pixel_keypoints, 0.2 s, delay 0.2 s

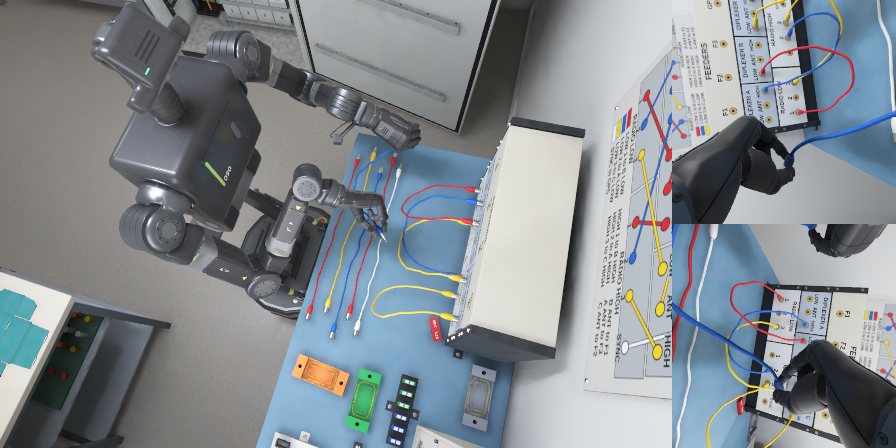R 108 14 1020, 44 84 32, 88 -48 4, 1, tips 14 35 125, 16 58 126, 7 45 63, -10 43 56, -22 42 51. L 210 -235 1087, 74 -18 64, -50 -78 37, 2, tips 13 -34 124, 16 -57 125, 7 -45 63, -10 -43 56, -22 -42 51. Base. Camera 1150, -12 -34 -93

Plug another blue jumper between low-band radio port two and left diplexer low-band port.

R535407510561462513565457514t503519493i503482493m500500500r500500500l500500500 L561352493594360483596367485t502484495i503515494m500500500r500500500l501500500 B500500500
